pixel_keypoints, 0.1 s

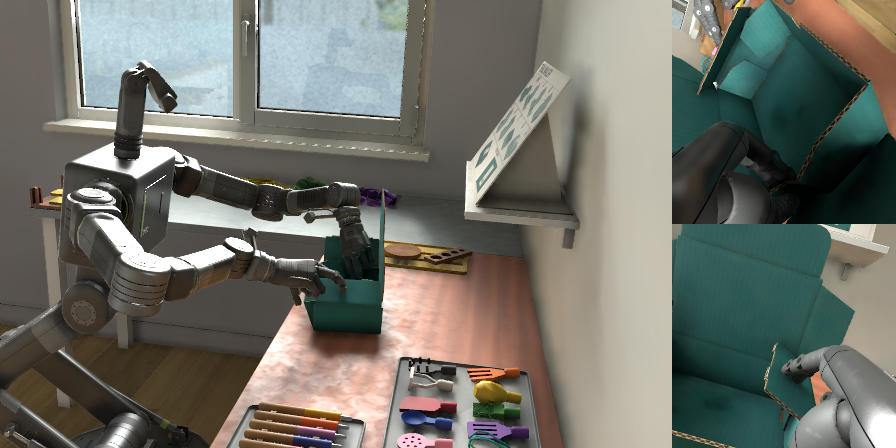R -38 158 1628, 46 67 58, 89 -36 -29, 96, tips 15 -11 123, 24 104 125, 6 104 126, -10 40 66, -21 39 60. L 60 140 1841, 29 90 31, 2 -33 94, 0, tips 15 -40 124, 23 -52 126, 6 -53 125, -10 -43 56, -22 -42 51. Base. Camera 731, 4 -95 -30

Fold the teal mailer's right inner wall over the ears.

R457551501463613499504589501t500510501i500490501m500494500r500500500l500500500 L509520501522580502522584502t507471486i495520490m499507497r500500500l500500500 B500500500
